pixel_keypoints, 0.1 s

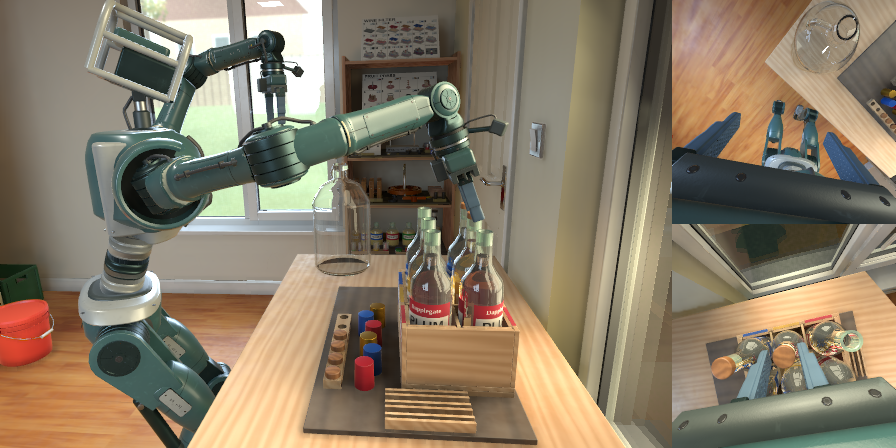R 254 -23 833, 38 90 21, -11 27 -96, 36. L -175 -306 1321, 3 96 26, 38 23 -89, 110. Base. Camera 509, -3 -96 -26

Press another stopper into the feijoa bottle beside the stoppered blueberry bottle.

R615389501634473503639485497 L437278500 B500500500
